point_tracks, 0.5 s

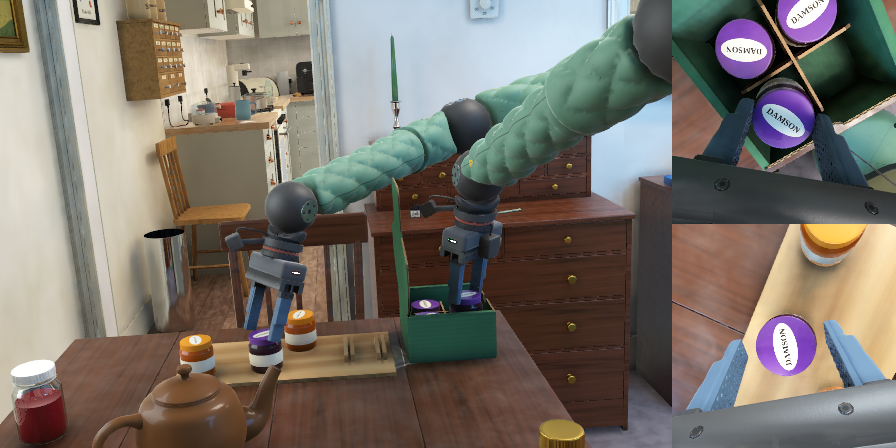R -122 175 1233, -23 97 0, -59 -14 79, 68. L 222 116 1265, -5 94 34, 70 -21 68, 52. Base. Camera 519, -7 -97 -23
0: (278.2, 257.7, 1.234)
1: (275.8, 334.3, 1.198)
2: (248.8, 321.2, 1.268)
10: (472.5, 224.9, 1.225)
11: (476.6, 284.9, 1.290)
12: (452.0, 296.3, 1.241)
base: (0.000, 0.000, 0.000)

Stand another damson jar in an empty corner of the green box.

0: (279.4, 259.4, 1.234)
1: (276.9, 336.0, 1.199)
2: (249.8, 322.7, 1.269)
10: (472.7, 243.6, 1.233)
11: (475.1, 303.0, 1.295)
12: (453.9, 313.4, 1.253)
base: (0.000, 0.000, 0.001)
